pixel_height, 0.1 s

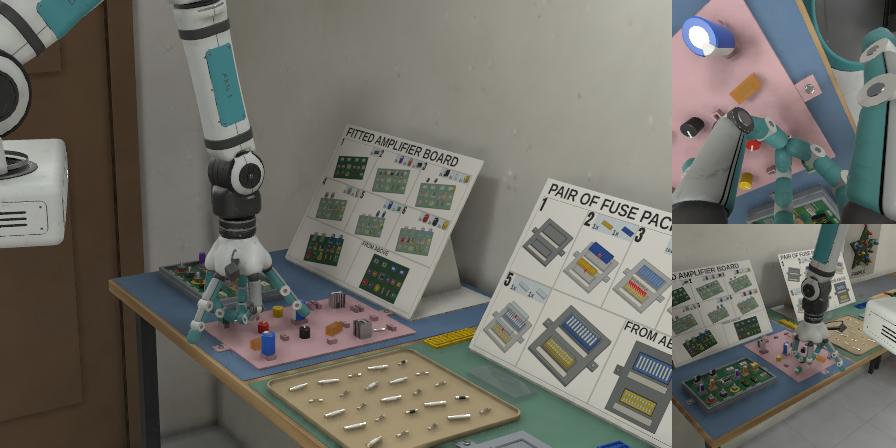R -154 626 1638, 0 100 0, -59 0 81, 4, tips 0 -8 132, 104 -34 136, 7 8 133, -7 9 133, -104 -34 137. Base. Camera 650, 0 27 96, 100 0 0

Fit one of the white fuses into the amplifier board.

R238309043500500500497t500501499i499500500m499499499r501499499l496499496 B500500500
